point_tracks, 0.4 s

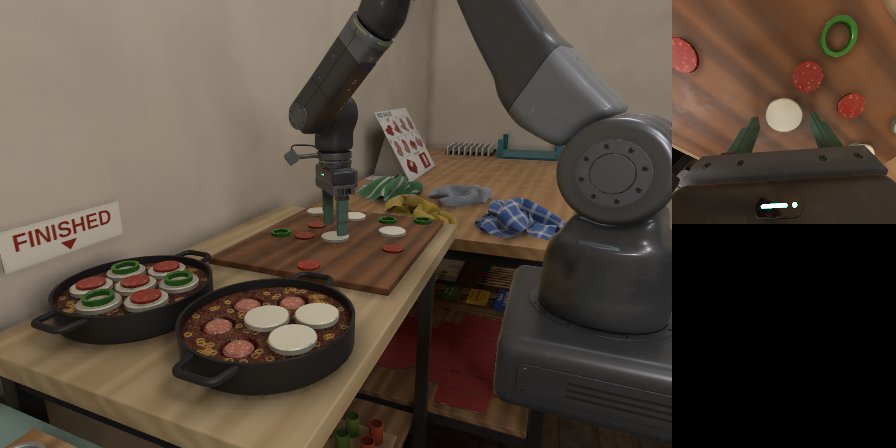R -2 0 947, 1 96 29, -34 -27 90, 71. Base. Camera 320, -1 -96 -29
0: (333.3, 165.9, 0.913)
1: (341.8, 229.3, 0.906)
2: (326.8, 217.6, 0.988)
base: (0.000, 0.000, 0.000)

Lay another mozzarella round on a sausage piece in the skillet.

0: (333.9, 174.8, 0.918)
1: (341.7, 237.4, 0.915)
2: (327.9, 226.0, 0.990)
